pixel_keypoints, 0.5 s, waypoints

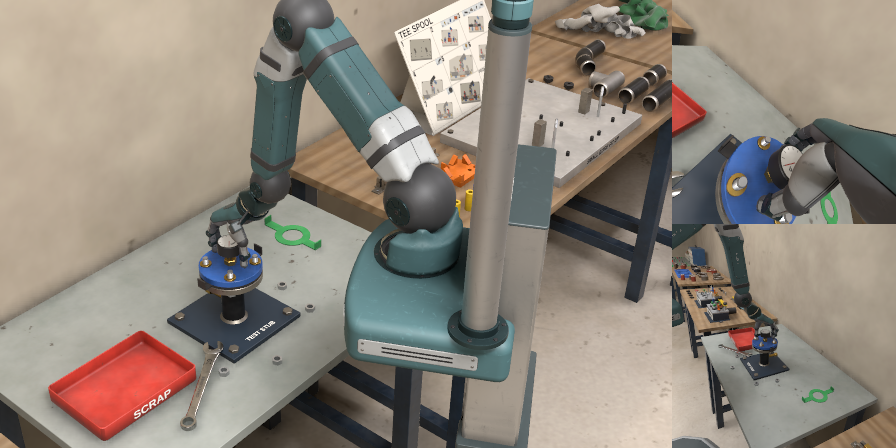R -214 60 2015, 0 83 55, -72 -38 58, 66, tips 15 7 124, 21 87 125, 4 88 125. Base. Camera 1333, 0 -83 -55

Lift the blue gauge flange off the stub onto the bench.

R390468500406553502382532498t500508500i500491500m500492500 B500500500
